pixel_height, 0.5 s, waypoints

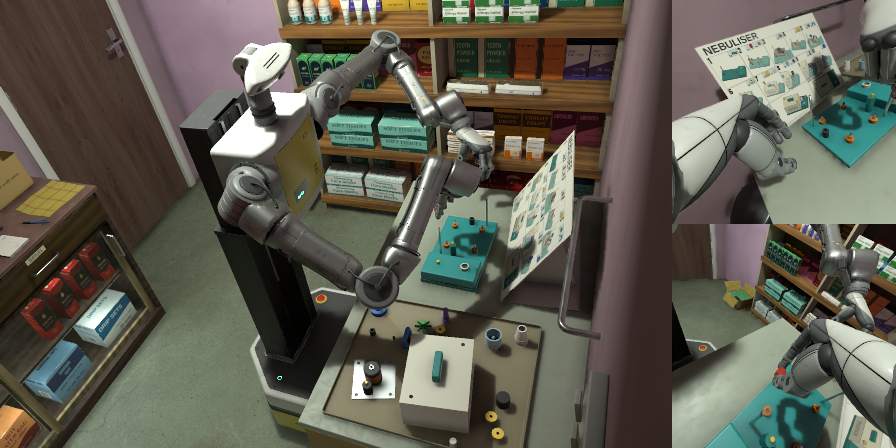R 110 1038 1204, -21 98 3, 2 -3 100, 2, tips 16 37 134, 18 63 135, 7 48 68, -11 47 60. L 239 1060 1374, -16 93 -34, -75 11 65, 32, tips 15 -27 134, 25 -74 136, 7 -75 135, -11 -43 71. Base. Camera 1168, -12 65 75, 98 18 0

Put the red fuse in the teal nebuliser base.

R467202097501478499498t502516495i502484494m500500500r500500500 L472175108500500500499t500499499i501500500m500500500r500500500 B500500500
